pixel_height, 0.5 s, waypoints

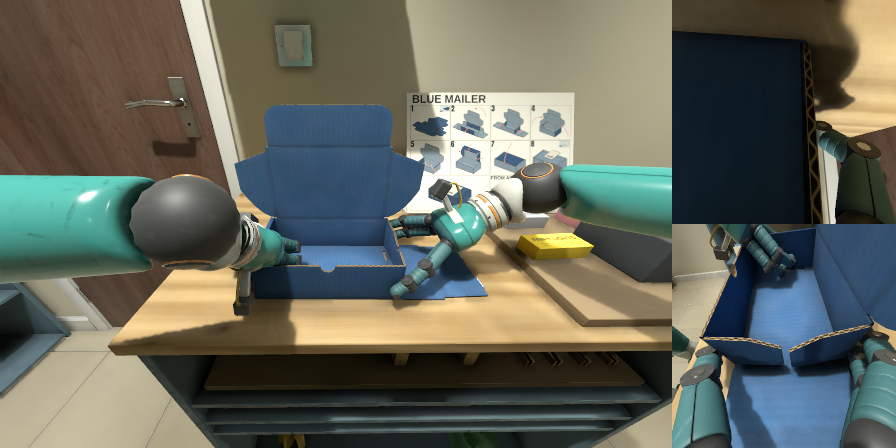R 91 247 297, -85 53 -2, 0 5 100, 126, tips 0 -75 145, 12 82 142, -12 77 145. L -117 261 314, -1 72 69, -100 -1 -1, 7, tips 0 14 129, 12 -11 129, -12 -9 131. Base. Head 0 31. Camera 276, 0 52 85, 100 0 0

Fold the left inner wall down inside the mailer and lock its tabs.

R388256029499500500497t500507502i500497501m500491504 L269255017508499500498t500499500i500500500m500503499 B500500500 E501500
